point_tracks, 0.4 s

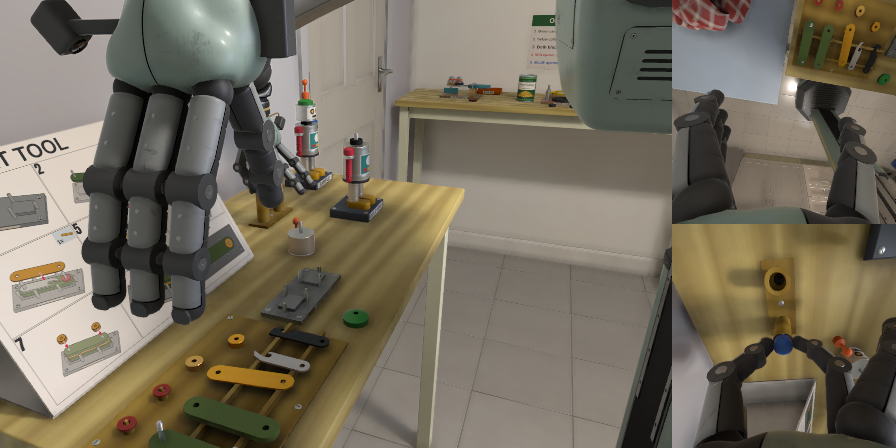R -154 -77 1047, 3 92 39, 92 13 -36, 19, tips 0 -21 145, 23 102 129, 0 16 147, -23 102 129. L -72 1 313, 2 92 39, 30 -38 88, 126, tips 0 76 145, 23 -74 147, 0 -74 147, -23 -74 147. Base. Camera 1269, -1 -92 -39
0: (255.4, 128.1, 0.999)
1: (252.5, 184.7, 1.054)
2: (269.0, 186.6, 1.040)
3: (0.000, -0.021, 0.145)
4: (0.023, 0.102, 0.129)
5: (0.000, 0.016, 0.147)
6: (-0.023, 0.102, 0.129)
10: (195.0, 15.3, 0.266)
11: (268.0, 187.3, 0.377)
12: (145.8, 281.8, 0.249)
13: (0.000, 0.076, 0.145)
14: (0.023, -0.074, 0.147)
15: (0.000, -0.074, 0.147)
16: (-0.023, -0.074, 0.147)
base: (0.000, 0.000, 0.000)

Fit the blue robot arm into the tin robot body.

0: (254.9, 126.4, 0.998)
1: (255.5, 183.6, 1.049)
2: (264.7, 184.6, 1.041)
3: (0.000, -0.009, 0.141)
4: (0.023, 0.097, 0.134)
5: (0.000, -0.001, 0.140)
6: (-0.023, 0.096, 0.134)
10: (194.2, 15.4, 0.266)
11: (267.5, 187.4, 0.377)
12: (145.1, 281.8, 0.249)
